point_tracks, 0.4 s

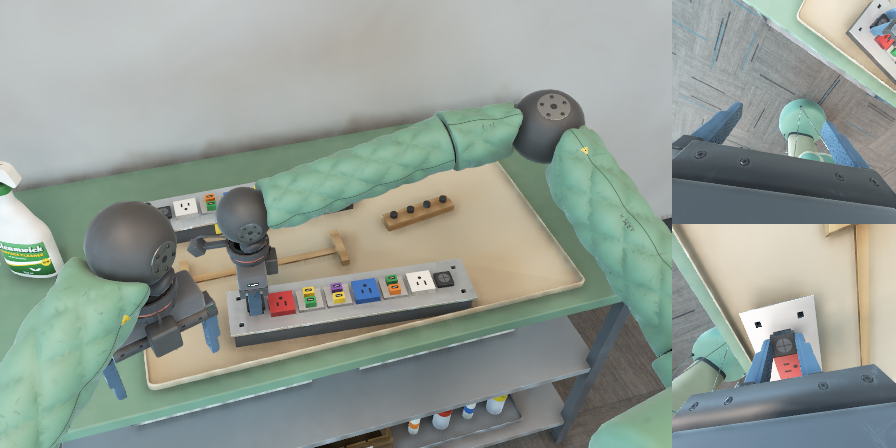R -144 135 1184, -1 71 70, -19 -69 70, 31. L -205 169 810, -1 71 70, 83 -38 40, 110. Camera 1004, 1 -71 -70
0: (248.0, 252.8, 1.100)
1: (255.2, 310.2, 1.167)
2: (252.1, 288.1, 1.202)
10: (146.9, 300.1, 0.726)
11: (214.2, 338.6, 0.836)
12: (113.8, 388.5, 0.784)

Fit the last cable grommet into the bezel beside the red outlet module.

0: (248.4, 257.3, 1.109)
1: (255.1, 311.1, 1.179)
2: (252.9, 294.7, 1.206)
10: (146.7, 300.2, 0.726)
11: (214.1, 338.7, 0.836)
12: (113.6, 388.6, 0.784)
